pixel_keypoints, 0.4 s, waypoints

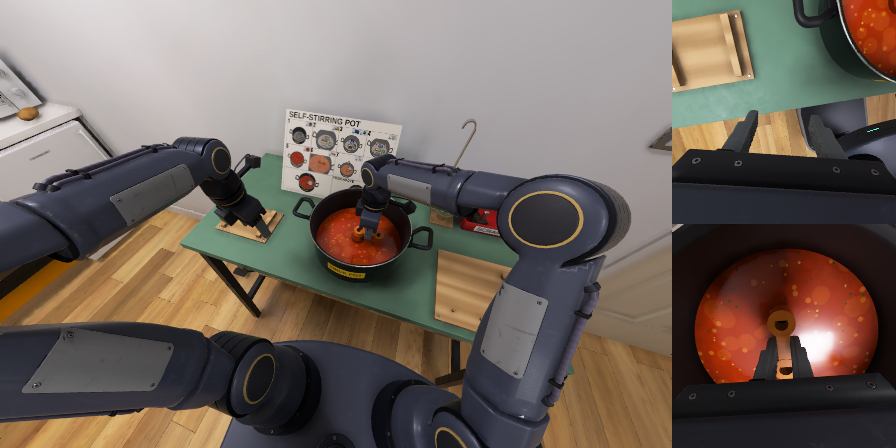R 99 26 675, 0 64 77, -32 73 -61, 15. L -204 7 567, 10 52 85, 84 42 -35, 62. Base. Camera 610, 0 -64 -77

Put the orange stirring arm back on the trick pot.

R537474513532511505530518518 L396458500431513500408493500 B500500500
